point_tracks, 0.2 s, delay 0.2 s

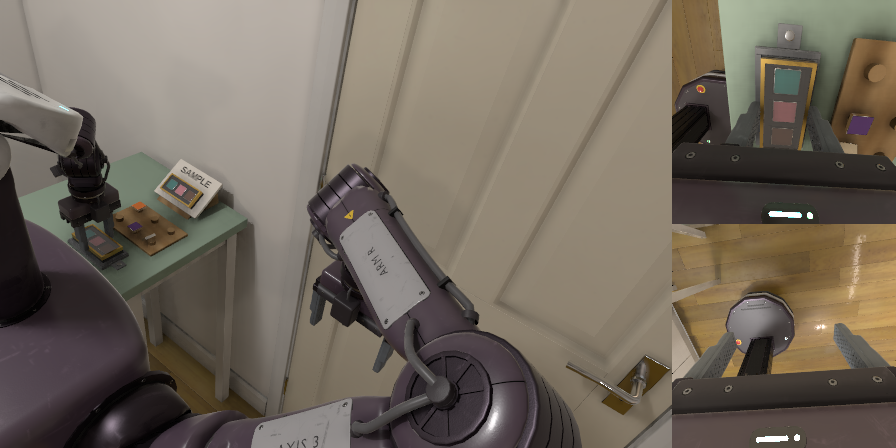R 17 173 711, -17 77 61, 78 48 -40, 110. L -541 32 1069, -17 77 61, 57 -43 70, 51. Base. Camera 1663, 17 -77 -61
0: (362.4, 282.1, 0.638)
1: (313.4, 313.6, 0.737)
2: (381.7, 363.8, 0.685)
10: (87.7, 194.1, 0.995)
11: (109.9, 230.2, 1.093)
12: (80.9, 244.3, 1.044)
base: (0.000, 0.000, 0.000)

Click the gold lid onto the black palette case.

0: (362.5, 282.4, 0.637)
1: (313.4, 313.8, 0.737)
2: (381.7, 364.0, 0.685)
10: (87.7, 194.9, 0.996)
11: (107.0, 232.3, 1.089)
12: (84.0, 243.6, 1.049)
